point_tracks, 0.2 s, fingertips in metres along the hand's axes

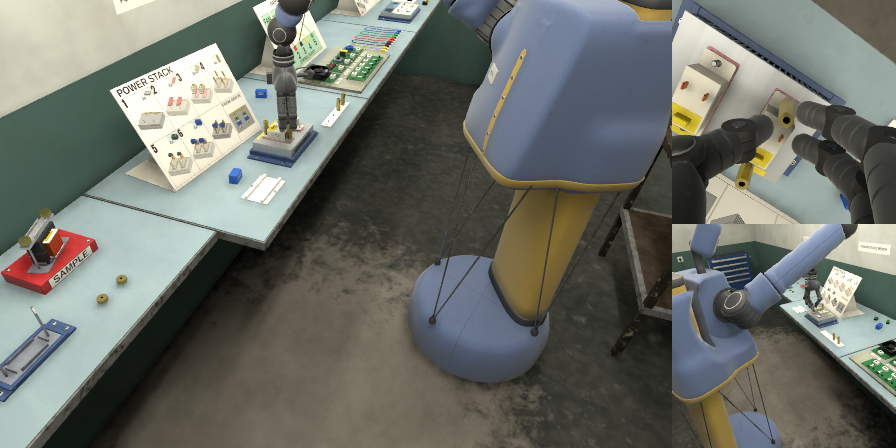R -148 -306 1397, -2 77 63, 16 63 -76, 16, tips 0 -20 176, 15 19 178, -15 18 178. Base. Camera 1579, 3 -77 -63
0: (283.8, 82.4, 1.322)
1: (285.4, 118.2, 1.411)
2: (286.4, 123.8, 1.384)
3 thumb: (0.000, -0.020, 0.176)
4 index: (0.015, 0.019, 0.178)
5 middle: (-0.015, 0.018, 0.178)
base: (0.000, 0.000, 0.000)

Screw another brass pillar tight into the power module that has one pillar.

0: (283.9, 83.0, 1.319)
1: (282.8, 119.2, 1.407)
2: (289.2, 124.0, 1.384)
